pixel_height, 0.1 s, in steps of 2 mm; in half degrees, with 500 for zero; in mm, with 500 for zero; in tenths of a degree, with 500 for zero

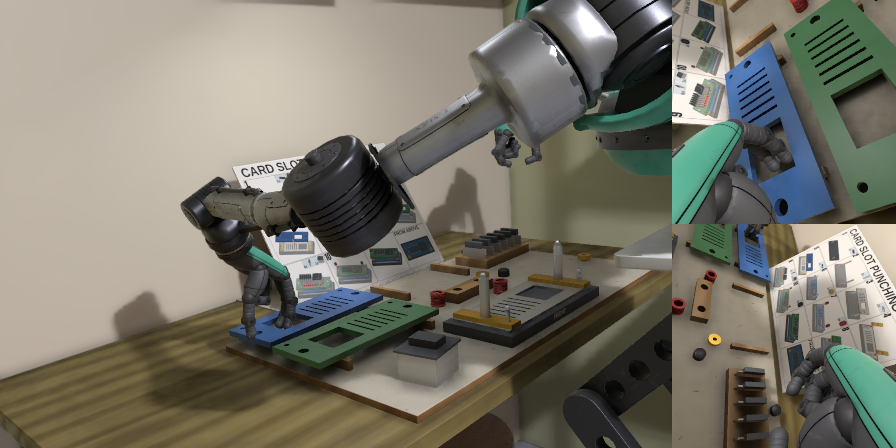R 378 169 1370, 1 100 0, -97 1 -25, 19, tips 17 24 106, 17 71 107, 6 44 74, -10 40 66, -21 39 59. L -136 330 953, -9 99 -11, -58 -14 -80, 58, tips 15 -10 124, 24 -84 126, 6 -83 125, -10 -40 66, -21 -39 59. Base. Camera 1178, -2 18 98, 100 9 0

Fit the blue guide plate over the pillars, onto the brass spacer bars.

R517167504500500500501t500500500i500500500m500500500r500500499l500500500 L268333417500500500500t500500500i500501500m500501500r500500500l500500500 B500500500
